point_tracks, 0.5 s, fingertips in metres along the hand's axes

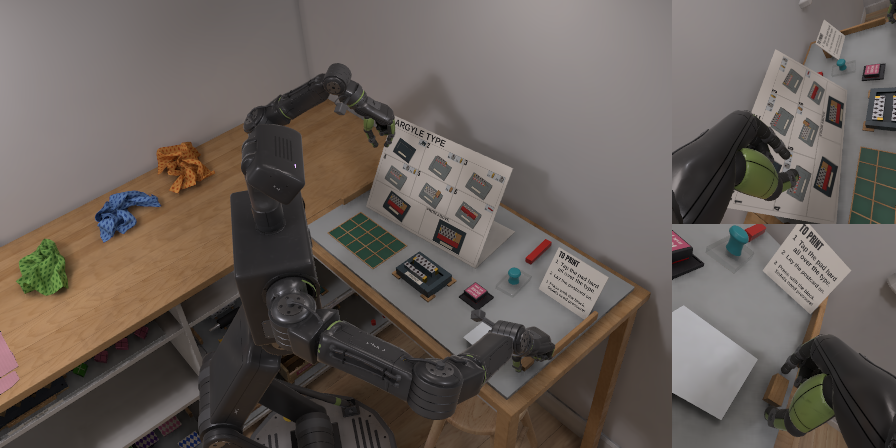R 461 328 1651, 11 74 67, 75 -50 43, 29, tips 15 16 124, 15 77 125, 6 44 74, -10 41 66, -21 39 59. L 124 -224 1888, 10 73 67, -99 -1 16, 5, tips 15 -32 125, 16 -62 125, 7 -44 74, -10 -40 66, -21 -38 59. Base. Camera 1438, -11 -73 -67
0: (529.9, 327.2, 1.571)
1: (519.5, 364.9, 1.640)
2: (532.4, 352.9, 1.661)
3 thumb: (0.015, 0.016, 0.124)
4 index: (0.015, 0.077, 0.125)
5 middle: (0.006, 0.044, 0.074)
6 ring: (-0.010, 0.041, 0.066)
7 little: (-0.021, 0.039, 0.059)
10: (377.3, 105.0, 1.807)
11: (375.4, 142.0, 1.890)
12: (384.6, 141.9, 1.886)
13 thumb: (0.015, -0.032, 0.125)
14 index: (0.016, -0.062, 0.125)
15 middle: (0.007, -0.044, 0.074)
16 ring: (-0.010, -0.040, 0.066)
17 little: (-0.021, -0.038, 0.059)
base: (0.000, 0.000, 0.000)

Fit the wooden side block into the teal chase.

0: (529.6, 328.1, 1.573)
1: (520.3, 364.7, 1.644)
2: (531.2, 354.6, 1.661)
3 thumb: (0.015, 0.022, 0.124)
4 index: (0.015, 0.072, 0.125)
5 middle: (0.006, 0.043, 0.074)
6 ring: (-0.010, 0.041, 0.065)
10: (377.2, 105.2, 1.807)
11: (375.4, 142.2, 1.890)
12: (384.4, 142.1, 1.886)
14 index: (0.016, -0.061, 0.125)
16 ring: (-0.010, -0.040, 0.065)
17 little: (-0.021, -0.039, 0.059)
